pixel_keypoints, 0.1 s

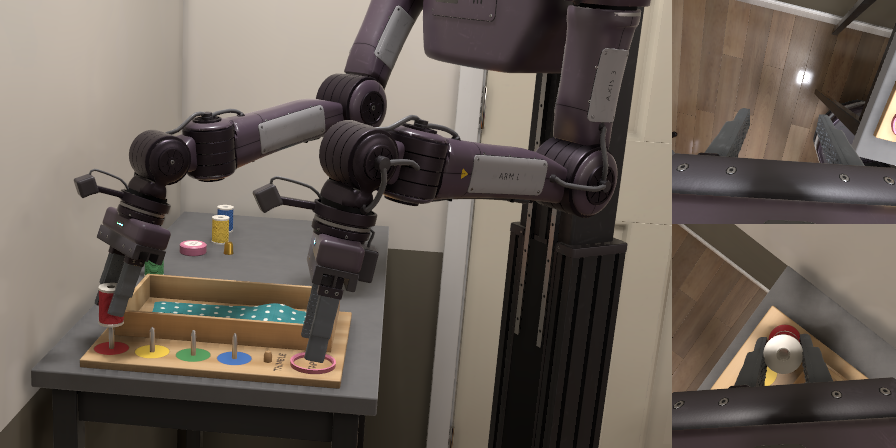R -306 106 1263, -33 94 3, -61 -24 76, 32. L -24 126 1025, -23 96 16, -8 -18 98, 70. Base. Camera 522, 6 -97 -26

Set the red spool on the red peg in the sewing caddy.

R304501502283632504269616500 L502514500475651500480688500 B500500500
